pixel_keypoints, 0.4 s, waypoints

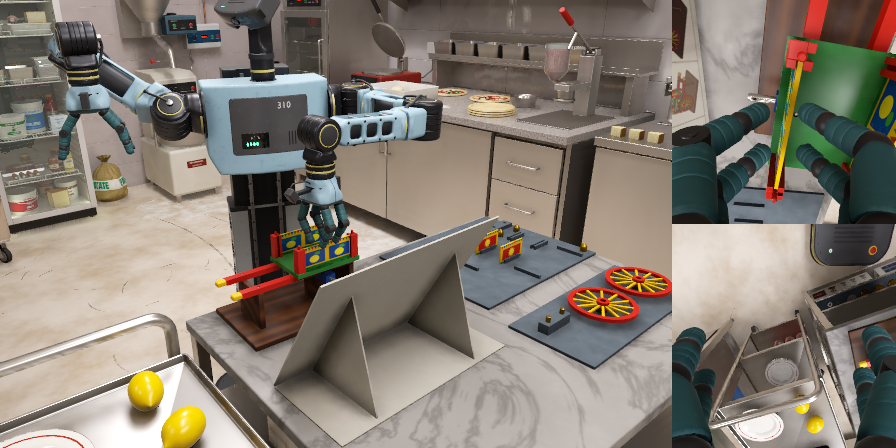R -504 -158 1189, 2 93 37, 96 -13 25, 112, tips 19 -66 131, 19 66 131, -19 66 131, -19 -66 131. L -27 28 1182, 3 93 37, -69 -25 68, 20, tips 19 18 131, 19 -18 131, -19 -18 131, -19 18 131. Base. Camera 645, -2 -93 -37

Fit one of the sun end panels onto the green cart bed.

R252301500229391500295383500 L532400530523479521541481537t500500500i500500500m500500500r500501500 B500500500
